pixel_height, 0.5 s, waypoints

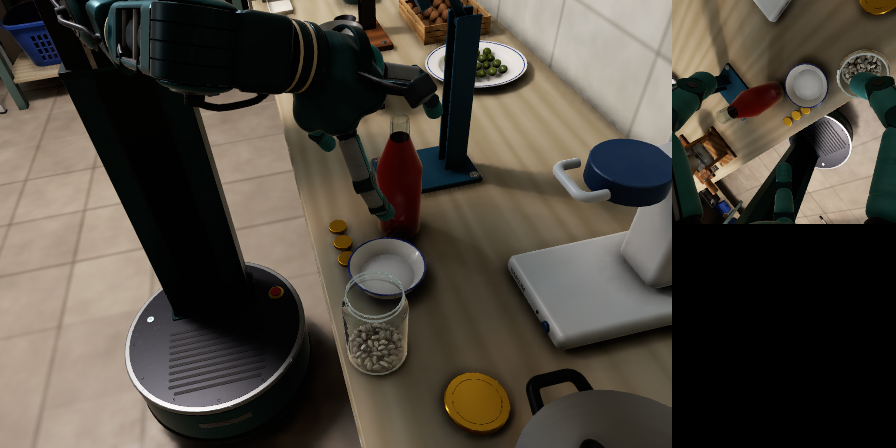R 20 342 470, 35 89 28, -81 44 -39, 129, tips 0 -74 152, 63 36 153, -63 36 153. Camera 628, -5 69 72, 100 8 0

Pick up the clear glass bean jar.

R335188306525564495501t500500499i500501500m500501500
